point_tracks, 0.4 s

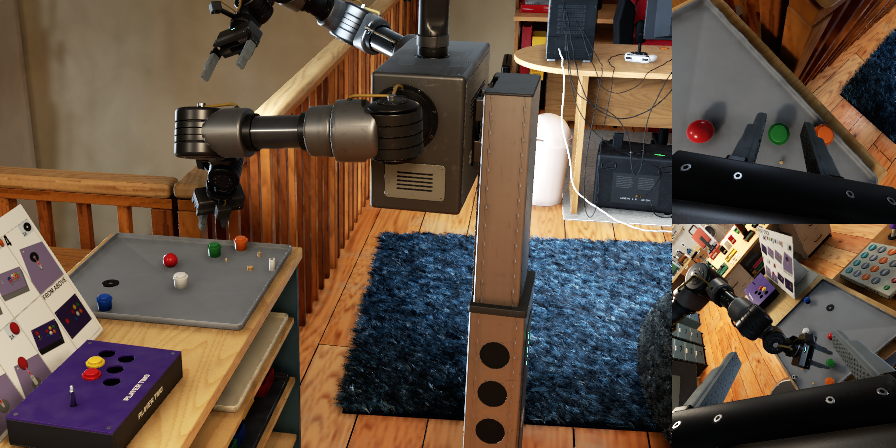R -260 -359 2309, -30 80 -52, -75 14 65, 110. L -291 -2 2361, -24 58 78, 91 -15 39, 42. Camera 1784, 0 -93 -36
0: (240.5, 31.4, 2.371)
1: (242.0, 61.1, 2.267)
2: (203.9, 74.5, 2.351)
10: (219.3, 191.5, 2.267)
11: (224.4, 220.1, 2.373)
12: (199.2, 224.1, 2.349)

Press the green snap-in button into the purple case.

0: (240.4, 31.4, 2.370)
1: (241.9, 61.2, 2.266)
2: (203.8, 74.5, 2.351)
10: (219.5, 194.7, 2.269)
11: (224.5, 222.9, 2.375)
12: (199.3, 226.9, 2.351)
